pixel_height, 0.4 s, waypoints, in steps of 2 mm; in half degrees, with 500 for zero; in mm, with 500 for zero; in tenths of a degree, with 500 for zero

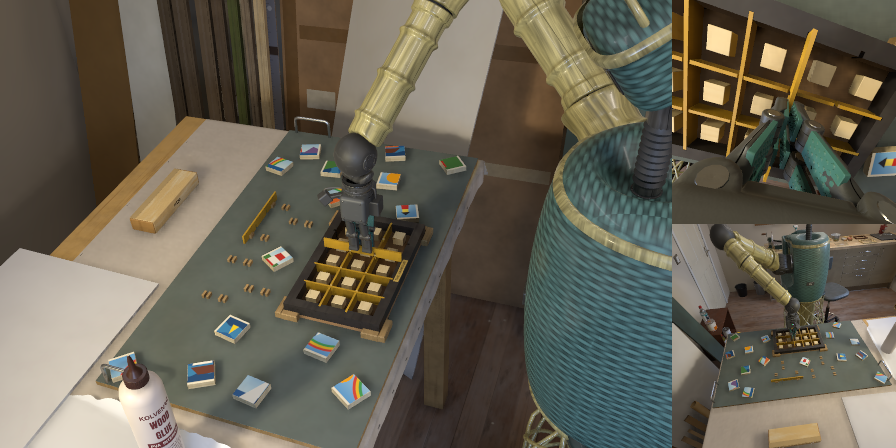R -25 1078 1253, 0 100 0, 36 0 93, 3. Base. Camera 2073, -5 63 77, 100 8 0

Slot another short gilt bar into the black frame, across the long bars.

R360241497500500500497 B500500500
